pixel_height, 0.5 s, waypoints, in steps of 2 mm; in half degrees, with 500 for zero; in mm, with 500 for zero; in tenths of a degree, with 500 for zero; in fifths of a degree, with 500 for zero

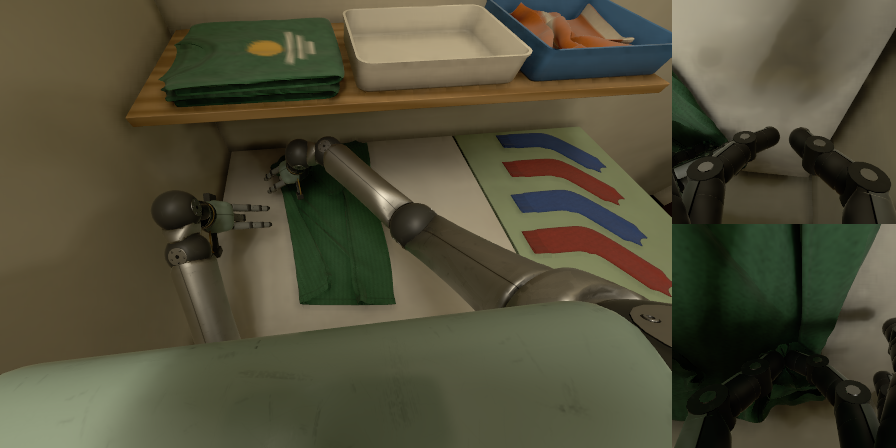R -159 630 562, -28 87 40, -92 -12 -38, 0, tips 0 -9 146, 23 81 144, 0 8 148, -23 81 144. L -291 560 349, -1 89 46, -99 4 -10, 7, tips 0 13 145, 23 -101 130, 0 -11 146, -23 -99 132. Base. Head -6 59. Camera 1412, 0 86 52, 100 0 0

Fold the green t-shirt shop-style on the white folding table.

R293175404504500502500t500534476i500497501m500451459r500497501 L232220426500500500501t500500500i500498499m500500500r500497497 B500500500
